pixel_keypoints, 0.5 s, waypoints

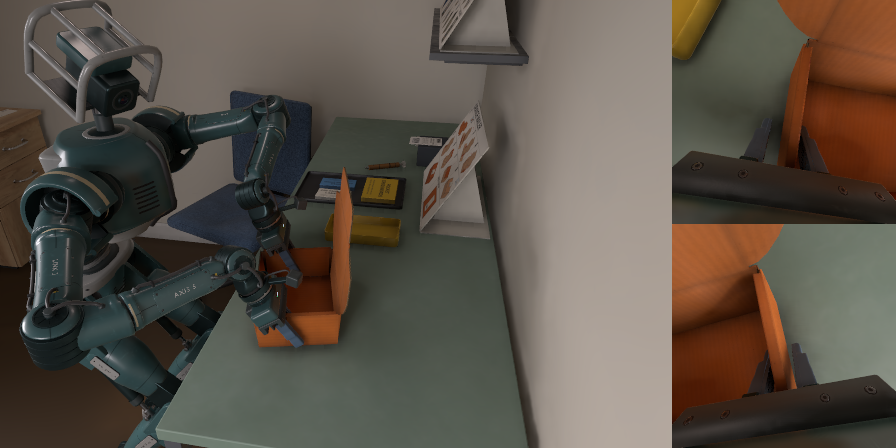R -78 224 1018, 51 73 45, 3 50 -86, 23. L -99 97 1226, 43 78 45, 1 50 -87, 34. Base. Camera 1506, 0 -87 -50

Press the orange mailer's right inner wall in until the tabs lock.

R423598495460643499459671489 L435501500459566503459550498 B500500500
